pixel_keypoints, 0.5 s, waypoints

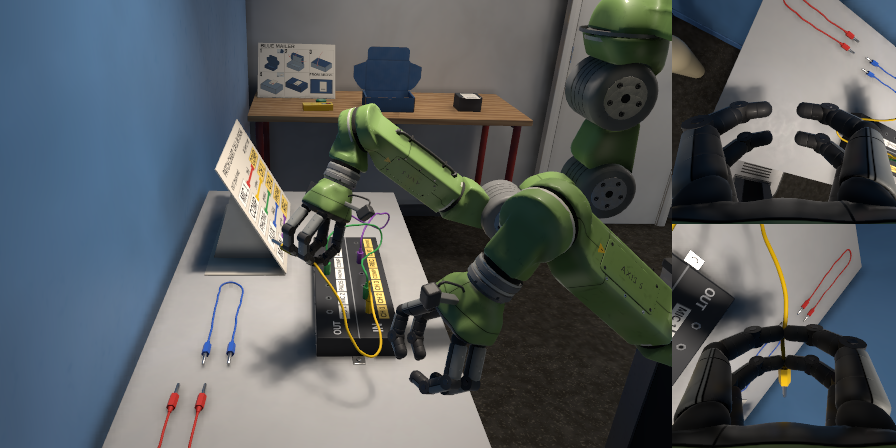R -58 66 965, -42 91 3, -53 -22 -82, 0, tips 19 -6 131, 18 7 131, -18 8 130, -18 -8 130. L 99 187 707, -52 76 39, -39 -61 69, 23, tips 18 20 130, 18 -20 130, -18 -20 131, -18 20 131. Base. Camera 678, 3 -90 -43

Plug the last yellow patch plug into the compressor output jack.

R506437576476521550466510556t500506496i500491495m500493496r500507496 L633618500568697500584737500i500500500m500500500r500500500
